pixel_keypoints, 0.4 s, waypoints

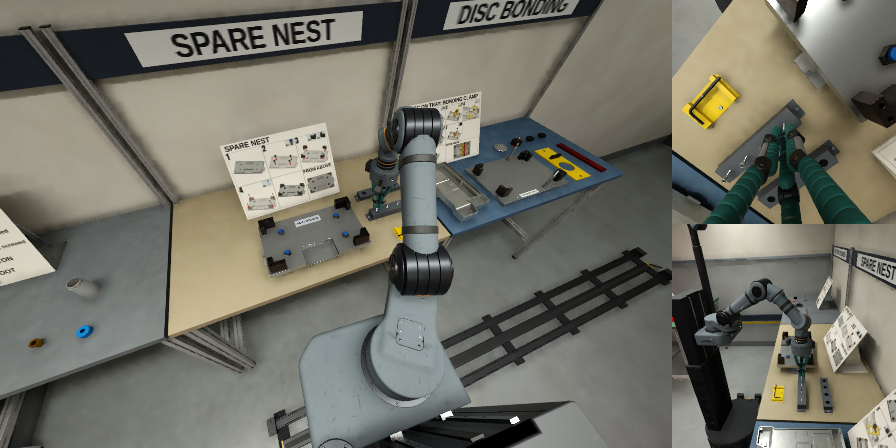R 169 -80 975, 0 62 79, -93 29 -22, 8. Base. Head -17 52. Camera 785, 0 -62 -78

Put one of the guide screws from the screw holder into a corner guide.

R543403414540442423537445422
